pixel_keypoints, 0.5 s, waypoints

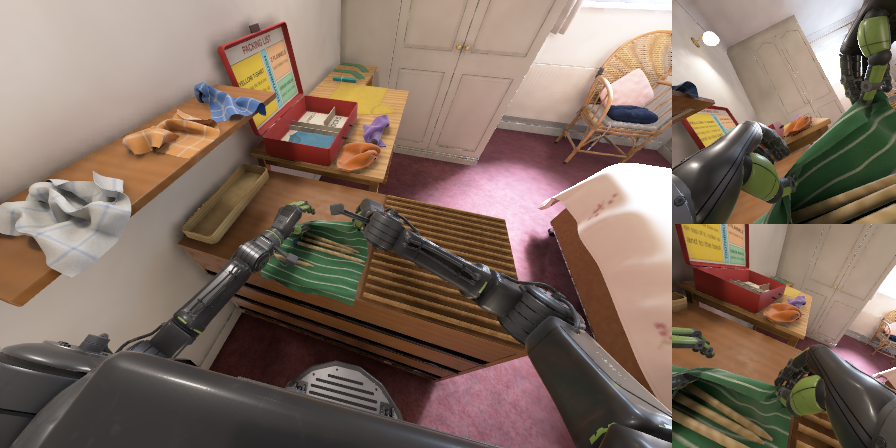R 60 -3 665, -27 39 88, 30 -83 46, 0, tips 15 45 122, 22 56 125, 4 54 124, -13 52 122, -28 53 110. L -87 -16 730, 46 -1 89, -21 97 12, 30, tips 15 -26 124, 21 -70 125, 4 -70 125, -13 -69 122, -28 -70 109. Base. Head 12 50. Camera 1314, 0 -64 -77

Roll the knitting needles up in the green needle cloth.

R536469502518501501520493501t502512494i499489496m501499499r500500500l500501500 L446492501469501500472483502t500495499i500505500m500504500r500507500l500506500 B500500500 E499500
